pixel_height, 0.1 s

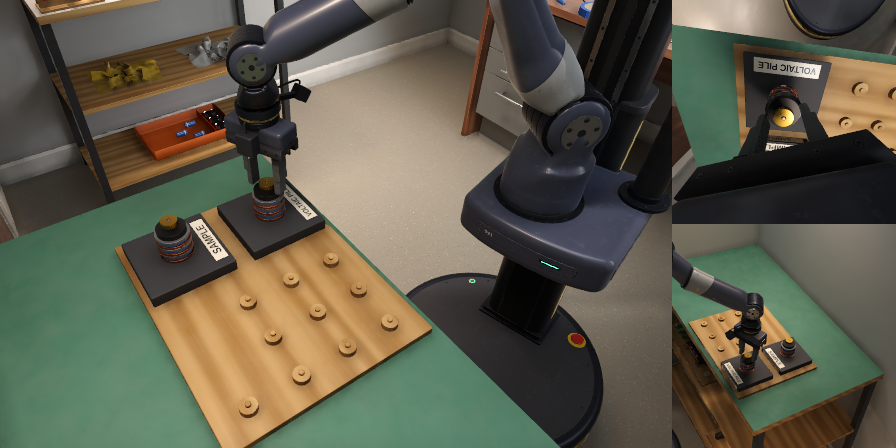R -116 549 706, 1 100 0, 85 -1 -52, 46. Base. Camera 656, 0 68 74, 100 -1 0

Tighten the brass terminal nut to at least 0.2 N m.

R265177112500500500534 B500500500
